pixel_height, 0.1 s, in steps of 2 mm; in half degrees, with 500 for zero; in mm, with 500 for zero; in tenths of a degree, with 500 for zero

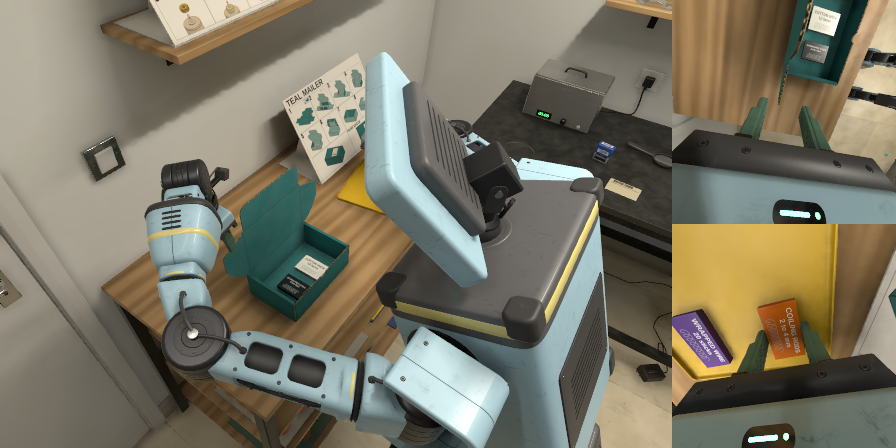R 150 984 1244, 1 100 0, -92 1 38, 44. L -246 743 673, 12 98 17, 82 0 -58, 45. Base. Camera 1802, 1 72 70, 100 -1 0

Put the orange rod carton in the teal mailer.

R376163415500502500497 L222240530 B500500500
